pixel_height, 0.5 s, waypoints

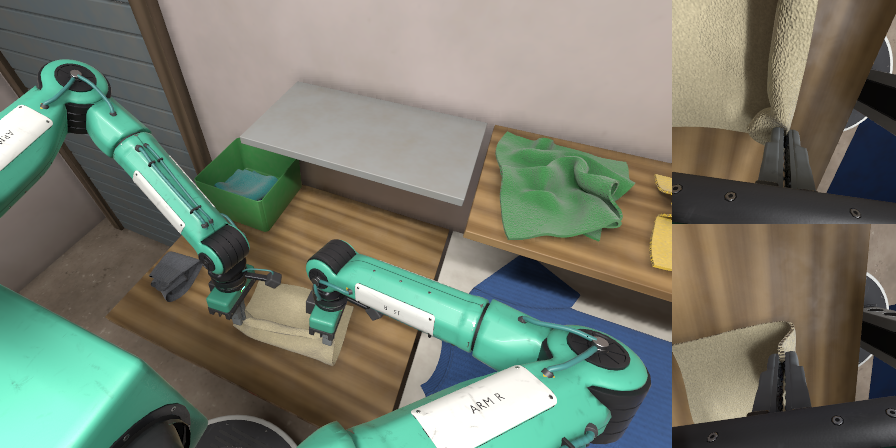R -22 717 313, -6 98 -19, -30 -20 -93, 4. L -222 734 367, -5 99 -16, -31 -17 -94, 3. Base. Camera 808, -1 75 66, 100 1 0

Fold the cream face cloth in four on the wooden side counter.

R335323078483500505496 L247303067479500507498 B500500500
